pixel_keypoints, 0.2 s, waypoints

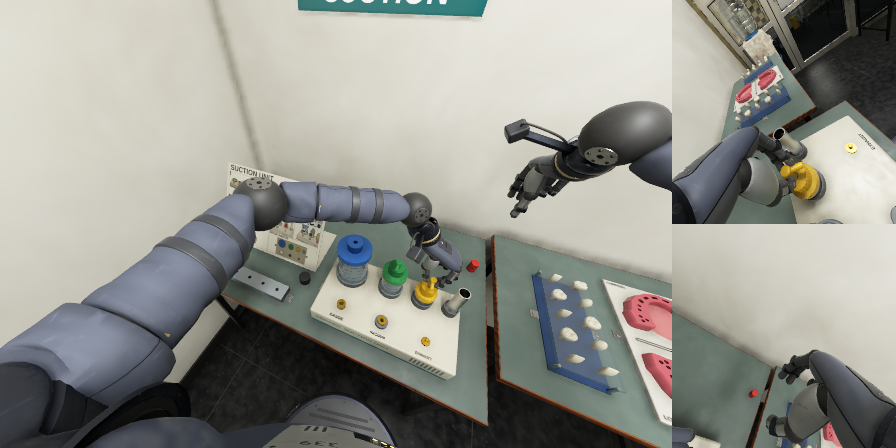R 390 -47 483, 0 68 73, 51 -63 59, 52, tips 15 13 124, 24 80 126, 7 80 125, -10 40 66, -21 39 60. L 253 145 580, -3 72 69, -95 -25 21, 11, tips 15 -32 124, 24 -57 126, 6 -59 125, -10 -43 58, -22 -41 53. Base. Camera 1471, 0 -68 -73

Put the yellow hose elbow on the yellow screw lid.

R718390500678480504679453496t500501501i500500500m500500500r500500500l500500500 L613540508592581505599585509t502492498i499506498m500503499r499500500l500500500 B500500500
